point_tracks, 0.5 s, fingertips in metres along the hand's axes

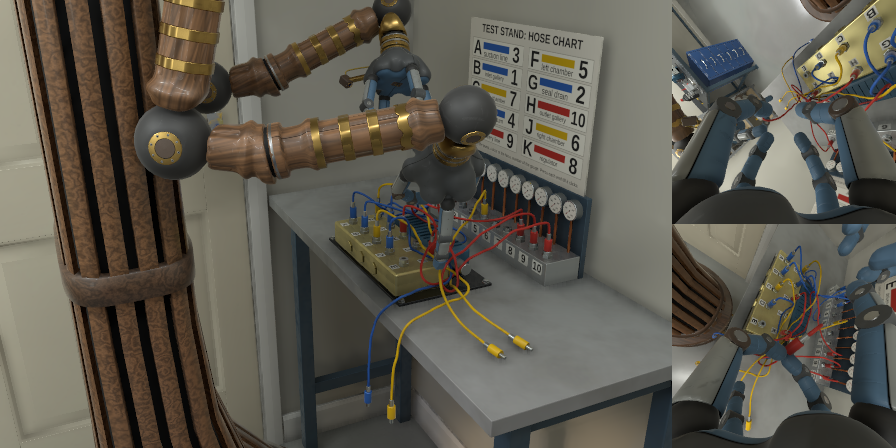R 163 -41 1235, -7 39 92, 99 -8 11, 0, tips 0 -9 161, 115 0 177, 0 9 161, -115 0 177. L 126 -172 1351, 4 95 -32, -40 31 86, 52, tips 0 36 179, 36 0 179, 0 -36 179, -36 0 179. Camera 1485, -3 -93 -38
0: (441.9, 167.9, 1.125)
1: (422.1, 200.0, 1.234)
2: (433.2, 199.2, 1.236)
3 thumb: (0.000, -0.009, 0.161)
4 index: (0.115, 0.000, 0.177)
5 middle: (0.000, 0.009, 0.161)
6 ring: (-0.115, 0.000, 0.177)
10: (396.3, 78.8, 1.389)
11: (391.8, 141.2, 1.382)
12: (409.8, 125.6, 1.320)
13 thumb: (0.000, 0.036, 0.179)
14 index: (0.036, 0.000, 0.179)
15 middle: (0.000, -0.036, 0.179)
16 ring: (-0.036, 0.000, 0.179)

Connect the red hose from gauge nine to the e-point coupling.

0: (442.0, 167.9, 1.125)
1: (422.1, 199.9, 1.234)
2: (433.2, 199.1, 1.236)
3 thumb: (0.000, 0.007, 0.146)
5 middle: (0.000, -0.016, 0.137)
6 ring: (-0.115, 0.000, 0.178)
10: (399.2, 68.8, 1.386)
11: (393.5, 128.3, 1.358)
12: (418.0, 109.2, 1.306)
13 thumb: (0.000, 0.036, 0.178)
